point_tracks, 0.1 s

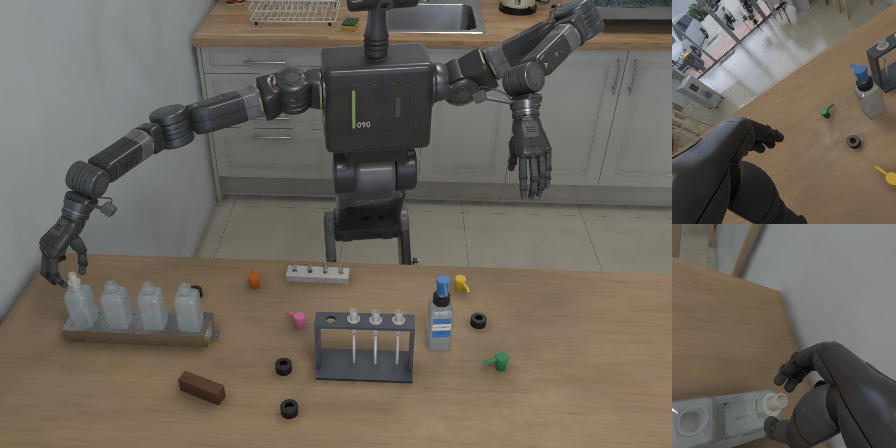R -596 115 1555, 3 82 57, -66 44 -61, 36, tips 15 21 125, 24 72 126, 7 72 125, -10 41 63, -22 40 58. L 415 -101 1566, 2 82 58, -8 -57 82, 96, tips 15 12 123, 21 -106 124, 4 -106 125, -13 -107 122, -28 -104 102. Base. Camera 2014, -2 -82 -57
0: (56.2, 230.6, 1.487)
1: (81.0, 268.3, 1.572)
2: (59.0, 280.3, 1.538)
3: (0.015, 0.021, 0.125)
4: (0.024, 0.072, 0.126)
5: (0.007, 0.072, 0.125)
6: (-0.010, 0.041, 0.063)
7: (-0.022, 0.040, 0.058)
10: (525.2, 131.1, 1.497)
11: (510.7, 165.5, 1.613)
12: (525.7, 192.2, 1.518)
13: (0.015, 0.012, 0.123)
14: (0.021, -0.106, 0.124)
15: (0.004, -0.106, 0.125)
16: (-0.013, -0.107, 0.122)
17: (-0.028, -0.104, 0.102)
base: (0.000, 0.000, 0.000)

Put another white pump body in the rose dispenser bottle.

0: (55.9, 230.4, 1.486)
1: (80.8, 268.1, 1.571)
2: (58.7, 280.2, 1.537)
6: (-0.010, 0.041, 0.065)
10: (525.1, 131.1, 1.497)
11: (510.7, 165.5, 1.613)
12: (525.6, 192.2, 1.518)
